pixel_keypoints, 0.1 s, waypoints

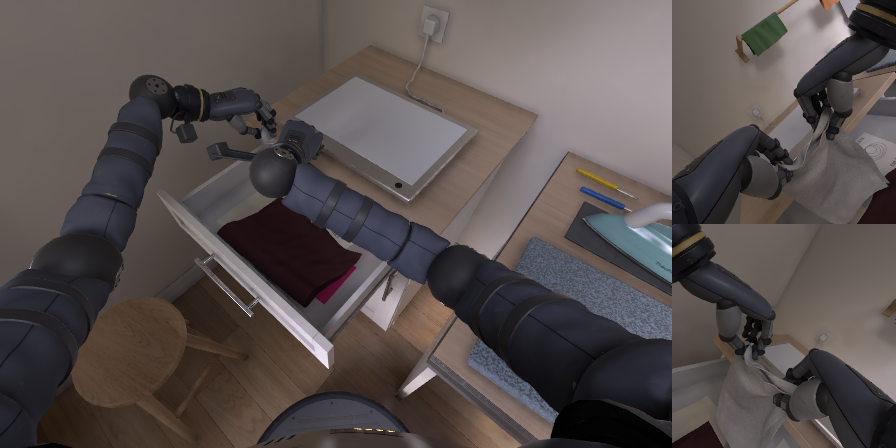R -86 -147 676, -4 16 99, 24 -96 16, 0, tips 16 40 124, 23 51 126, 5 48 125, -13 47 122, -27 49 109. L -153 -198 703, 37 36 85, -81 58 10, 0, tips 16 -44 122, 21 -58 126, 4 -56 125, -13 -51 121, -27 -53 109. Base. Head -4 55. Camera 1361, 0 -57 -82

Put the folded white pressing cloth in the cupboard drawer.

R451362502455409500459392502t503528486i495481492m500493495l500500500 L394312502424374502432365502t502481491i499516494m500507497r500499500l500499500 E500500
